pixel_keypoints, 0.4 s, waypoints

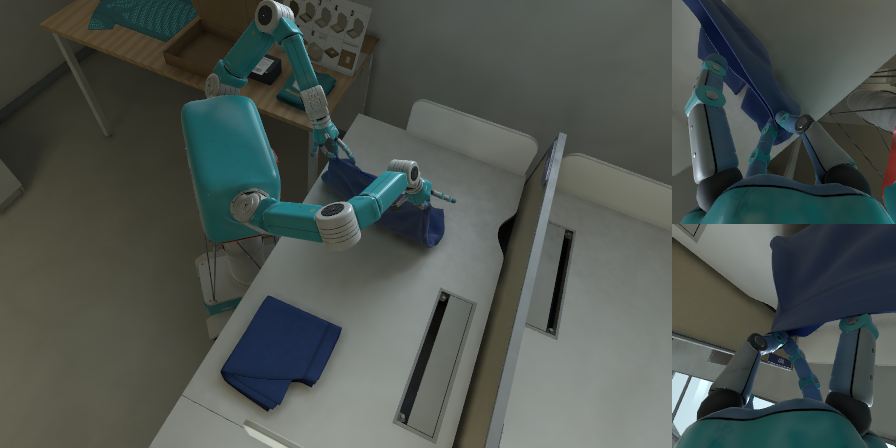R 289 -70 1396, 49 34 80, 17 -94 30, 0, tips 0 -3 123, 75 0 122, 0 5 121, -83 0 119. L -9 -222 1470, 27 73 63, -50 66 -55, 0, tips 0 -4 121, 76 0 121, 0 -12 127, -85 0 118. Base. Camera 1392, 7 -55 -84

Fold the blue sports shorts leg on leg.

R580434497592463497593454497t500531471i500500499m500463461r498500499 L488345497497394497500389497t500472474i500500500m500548447r500500500 B500500500
